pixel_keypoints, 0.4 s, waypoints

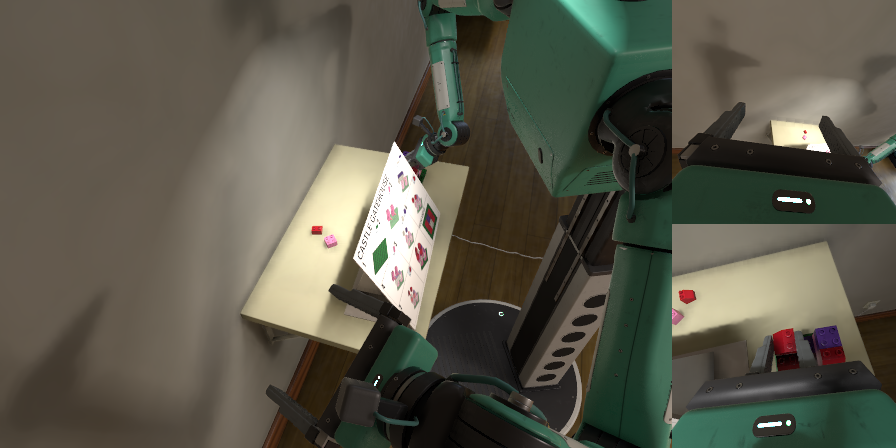R 215 -191 1431, -59 32 75, 36 -72 59, 31. L -25 125 466, -67 -21 72, 53 -81 25, 110. Base. Camera 1065, -8 -66 -75

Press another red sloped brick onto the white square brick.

R593385501564415503568404498 L563763501 B500500500
